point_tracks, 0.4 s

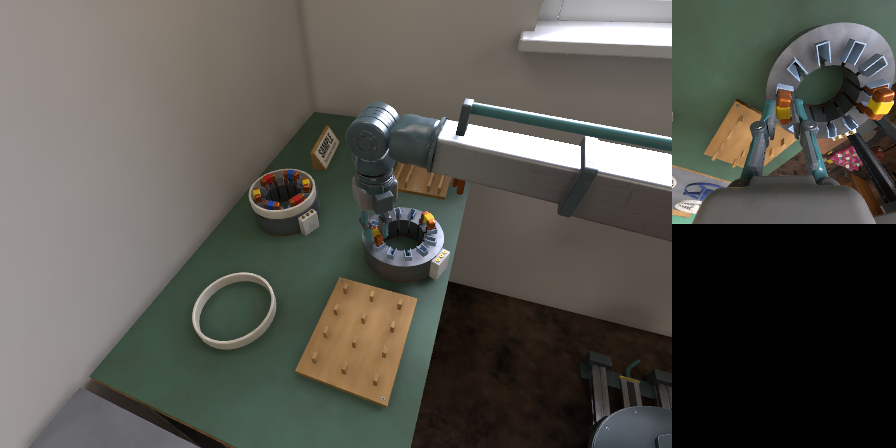R 80 15 729, 9 70 70, 95 -28 16, 19. Base. Camera 620, -9 -70 -70
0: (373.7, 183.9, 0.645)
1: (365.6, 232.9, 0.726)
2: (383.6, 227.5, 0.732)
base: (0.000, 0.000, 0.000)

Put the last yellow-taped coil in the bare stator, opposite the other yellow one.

0: (373.8, 185.2, 0.647)
1: (360.7, 235.4, 0.727)
2: (388.4, 227.1, 0.736)
